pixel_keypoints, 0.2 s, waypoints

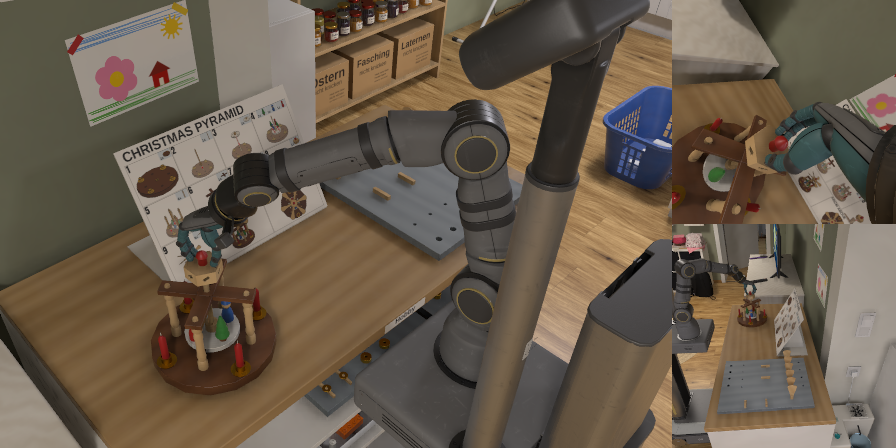R -222 55 1116, -3 77 64, -89 -31 33, 29, tips 13 19 104, 20 60 105, 6 60 105. Base. Camera 971, 1 -78 -63

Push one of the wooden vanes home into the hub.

R359450491377542492355530491t500500499i500500500m500500500 B500500500
